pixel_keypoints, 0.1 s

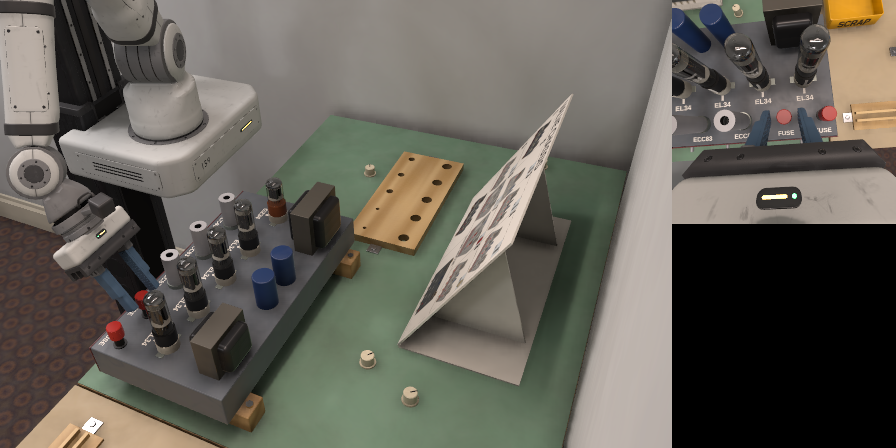R -292 102 956, 53 78 33, -44 58 -69, 38. Base. Camera 795, -6 -78 -62

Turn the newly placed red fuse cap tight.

R256505494317581500292620500 B500500500
